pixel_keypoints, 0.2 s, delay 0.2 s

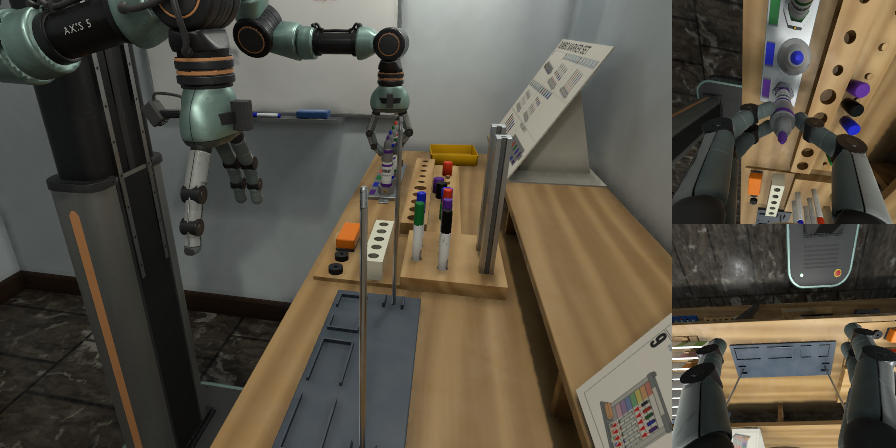R -134 -13 533, 2 91 41, 22 -40 89, 126, tips 0 -75 146, 12 74 147, -12 74 147. L 126 -183 1080, 1 91 40, 99 3 -10, 19, tips 0 19 145, 12 -17 147, -12 -18 146. Base. Camera 1201, -2 -91 -41

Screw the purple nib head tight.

R375331500 L552310500557386502545386498 B500500500
